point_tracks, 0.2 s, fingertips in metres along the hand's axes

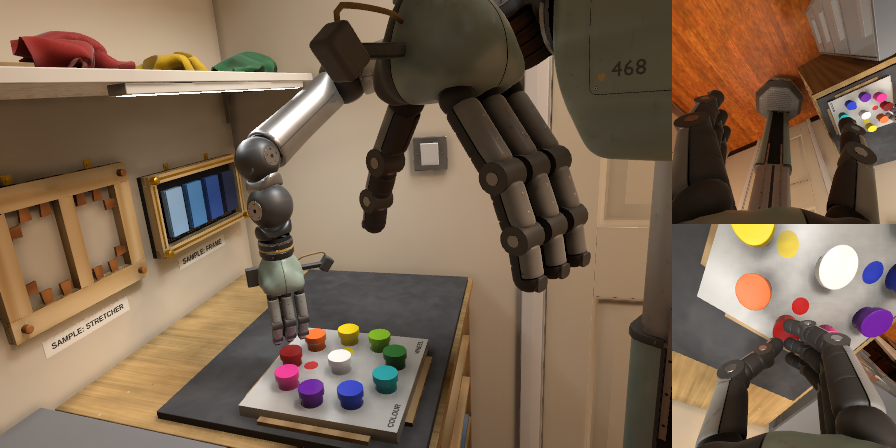R -86 193 832, 10 96 27, 32 22 -92, 0, tips 0 -10 145, 23 8 147, 0 7 146, -23 7 146. L 76 3 315, 10 96 26, -60 -15 79, 126, tips 0 76 145, 23 -74 147, 0 -74 147, -23 -74 147. Base. Camera 1357, -9 -96 -27
0: (278.3, 268.1, 0.801)
1: (285.9, 327.9, 0.842)
2: (288.3, 332.8, 0.823)
3 thumb: (0.000, -0.010, 0.145)
4 index: (0.023, 0.008, 0.147)
5 middle: (0.000, 0.007, 0.146)
6 ring: (-0.023, 0.007, 0.146)
10: (438.8, 40.6, 0.283)
11: (374.7, 213.2, 0.372)
12: (549.3, 249.4, 0.257)
13 thumb: (0.000, 0.076, 0.145)
14 index: (0.023, -0.074, 0.147)
15 middle: (0.000, -0.074, 0.147)
16 ring: (-0.023, -0.074, 0.147)
base: (0.000, 0.000, 0.000)

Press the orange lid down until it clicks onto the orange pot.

0: (290.1, 261.4, 0.817)
1: (297.0, 320.3, 0.858)
2: (299.6, 324.9, 0.840)
3 thumb: (0.000, -0.010, 0.144)
4 index: (0.023, 0.009, 0.147)
5 middle: (0.000, 0.008, 0.146)
10: (446.8, 37.5, 0.281)
11: (380.3, 211.5, 0.371)
12: (558.4, 247.4, 0.256)
